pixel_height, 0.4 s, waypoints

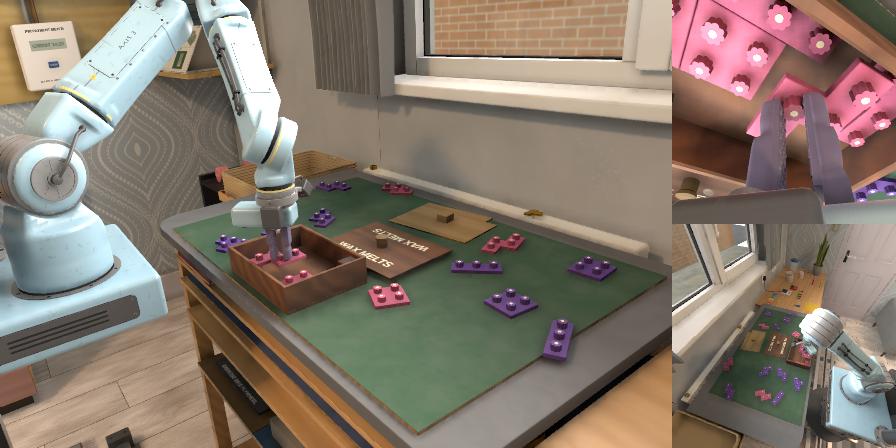R -119 368 827, 1 100 0, -98 1 20, 12. Base. Camera 431, -3 37 93, 100 8 0

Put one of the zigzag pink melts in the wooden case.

R284265036500500500497 B500500500
